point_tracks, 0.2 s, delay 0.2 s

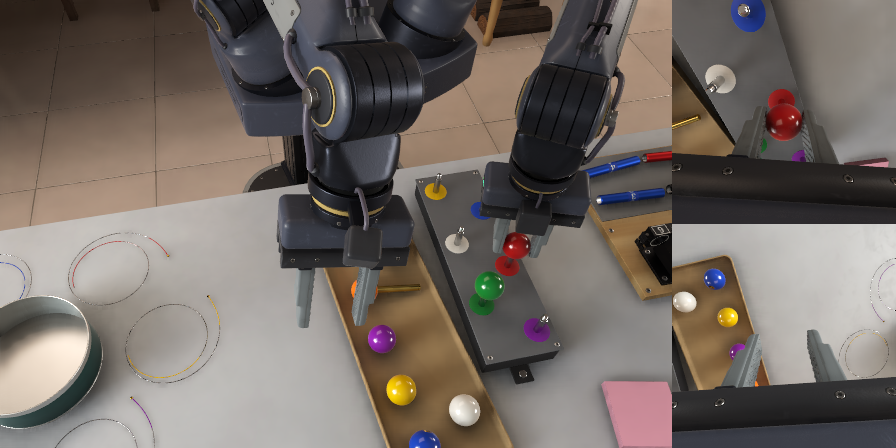R -4 84 539, -11 82 57, -98 0 -20, 45. L 229 25 705, 6 62 79, 98 13 -18, 34. Camera 664, 0 -60 -80
0: (345.8, 206.7, 0.471)
1: (363.1, 308.9, 0.546)
2: (297.6, 311.3, 0.533)
10: (537.0, 178.8, 0.611)
11: (537.8, 245.9, 0.701)
12: (494.1, 240.2, 0.710)

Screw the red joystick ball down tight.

0: (345.9, 206.8, 0.471)
1: (363.1, 309.0, 0.546)
2: (297.6, 311.4, 0.533)
10: (536.4, 179.8, 0.611)
11: (542.3, 246.0, 0.701)
12: (489.6, 240.9, 0.711)
